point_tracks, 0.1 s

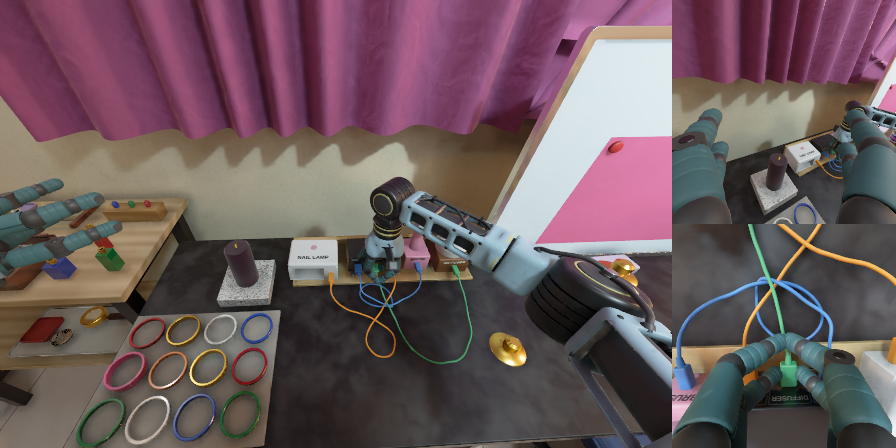R 106 121 639, -2 78 63, -100 0 -4, 0, tips 18 -3 131, 19 6 132, -19 18 131, -19 -9 131. L -326 -23 326, 51 -51 69, 85 20 -48, 112, tips 19 66 131, 19 -66 131, -19 -66 131, -19 66 131. Base. Camera 557, 0 -75 -66
0: (384.5, 235.6, 0.564)
1: (381.7, 271.9, 0.639)
2: (373.7, 272.0, 0.639)
3: (0.018, -0.003, 0.131)
4: (0.019, 0.006, 0.132)
5: (-0.019, 0.018, 0.131)
6: (-0.019, -0.009, 0.131)
10: (-77.3, 264.1, 0.243)
11: (98.0, 214.9, 0.294)
12: (58.7, 197.1, 0.357)
13: (0.019, 0.066, 0.131)
14: (0.019, -0.066, 0.131)
15: (-0.019, -0.066, 0.131)
16: (-0.019, 0.066, 0.131)
base: (0.000, 0.000, 0.000)

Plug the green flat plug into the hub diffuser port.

0: (384.6, 235.8, 0.564)
1: (384.5, 272.1, 0.640)
2: (371.2, 272.2, 0.639)
3: (0.018, -0.019, 0.132)
4: (0.019, 0.020, 0.131)
5: (-0.019, 0.019, 0.131)
6: (-0.019, -0.020, 0.131)
10: (-77.1, 264.0, 0.243)
11: (98.1, 214.9, 0.294)
12: (58.7, 197.0, 0.357)
